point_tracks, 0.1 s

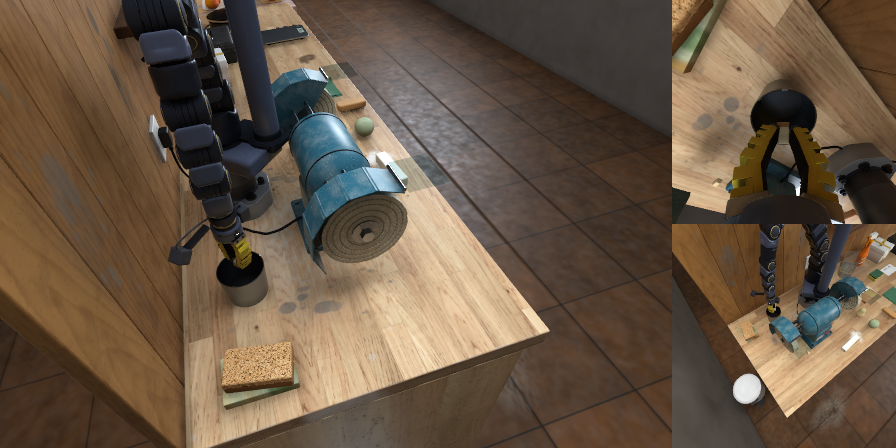R -180 57 711, 3 68 74, -79 -43 43, 11. Camera 630, -7 -71 -70
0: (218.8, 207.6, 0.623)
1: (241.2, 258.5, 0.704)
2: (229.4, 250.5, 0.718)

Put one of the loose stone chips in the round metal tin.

0: (220.8, 211.1, 0.629)
1: (242.0, 261.3, 0.710)
2: (230.7, 253.5, 0.723)
